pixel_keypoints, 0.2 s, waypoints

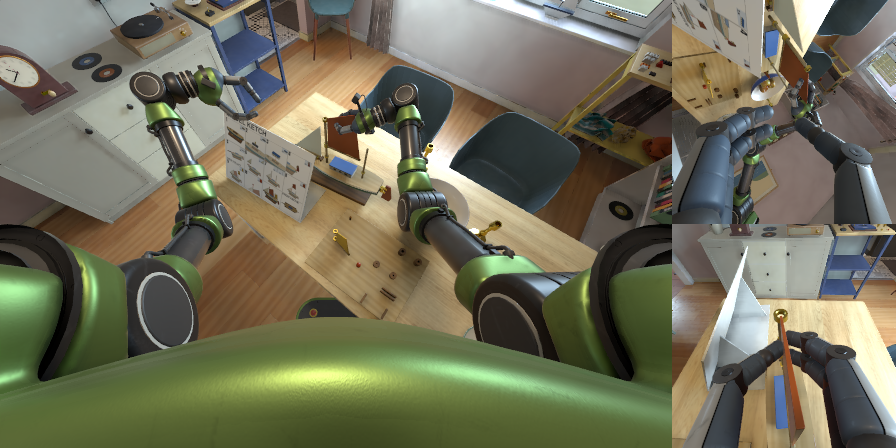R 10 -353 792, -71 -22 67, 53 -79 30, 0, tips 0 -7 145, 12 7 146, -12 7 146. L -241 -346 657, 84 18 51, 32 -93 -20, 24, tips 0 21 145, 12 -20 146, -12 -19 146. Base. Head 0 66. Camera 1689, 0 -40 -91

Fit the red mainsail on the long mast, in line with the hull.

R529347509500355508503349508t500521488i500481490m500478488 L372293500419314501416332499t500500500i500500500m500500500 B500500500
